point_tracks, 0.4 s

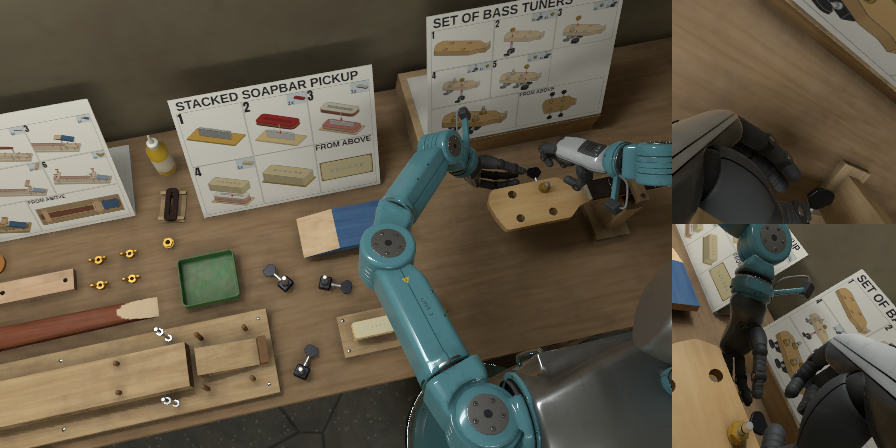R 438 -101 1167, -4 31 95, -69 -69 20, 18, tips 17 24 107, 17 70 108, 6 43 74. L 384 -105 1260, 99 8 9, 12 -37 -92, 20, tips 15 -29 124, 23 -63 125, 6 -64 126. Base. Camera 1273, 0 -36 -93
0: (582.7, 145.6, 1.053)
1: (563.3, 178.6, 1.163)
2: (548.7, 165.8, 1.171)
3: (0.017, 0.024, 0.107)
4: (0.017, 0.070, 0.108)
5: (0.006, 0.043, 0.074)
10: (459.8, 168.7, 1.249)
11: (518.2, 169.6, 1.242)
12: (510.8, 177.8, 1.278)
13: (0.015, -0.029, 0.124)
14: (0.023, -0.063, 0.125)
15: (0.006, -0.064, 0.126)
base: (0.000, 0.000, 0.000)

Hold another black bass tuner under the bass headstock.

0: (583.9, 143.7, 1.049)
1: (564.5, 177.2, 1.159)
2: (549.2, 165.3, 1.166)
4: (0.018, 0.069, 0.108)
10: (444.2, 169.8, 1.183)
11: (505.2, 165.3, 1.180)
12: (497.4, 174.7, 1.218)
13: (0.015, -0.028, 0.124)
14: (0.023, -0.064, 0.125)
15: (0.006, -0.066, 0.126)
